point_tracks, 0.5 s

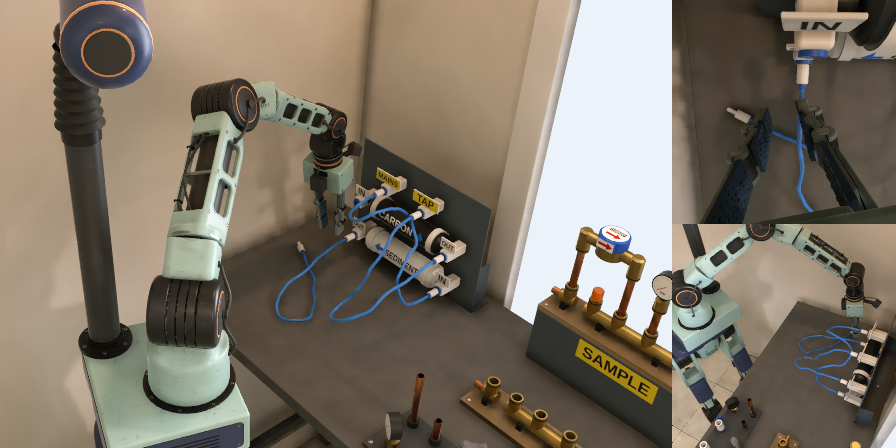R -12 -3 1977, 3 74 68, 85 33 -40, 29. Base. Camera 1226, 6 -82 -56
0: (327.9, 181.0, 1.895)
1: (320.6, 218.0, 1.987)
2: (339.1, 225.2, 1.967)
base: (0.000, 0.000, 0.000)

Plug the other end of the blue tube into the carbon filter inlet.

0: (312.6, 180.9, 1.908)
1: (298.7, 220.7, 1.987)
2: (320.2, 220.2, 1.994)
